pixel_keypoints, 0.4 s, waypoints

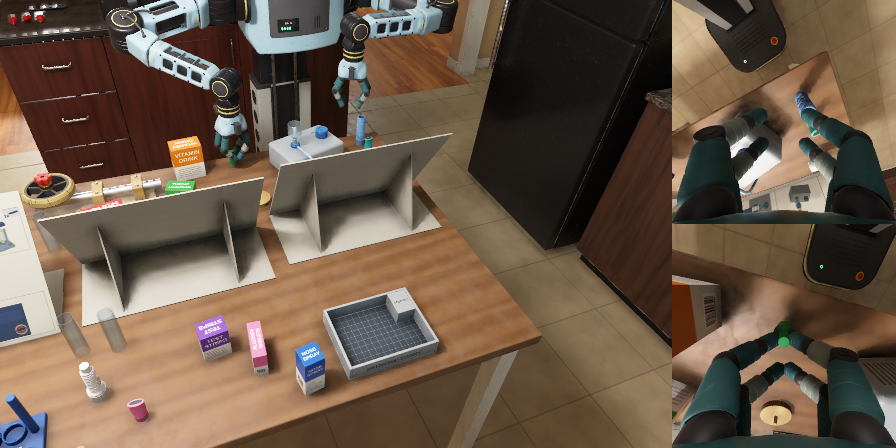R -298 -205 1449, -3 75 66, 81 -37 46, 7, tips 18 -11 130, 19 12 130, -19 6 129, -19 -6 129. L 45 -377 1511, -3 75 66, 99 11 -7, 34, tips 19 25 131, 19 -25 131, -19 -25 131, -19 25 130. Base. Camera 1731, 3 -75 -66

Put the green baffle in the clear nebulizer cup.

R426278434425342439431339437t500508497i500488495m500494497r500506497 L516259500524317500504314500t499501500i500500500m500500500r500500500 B500500500
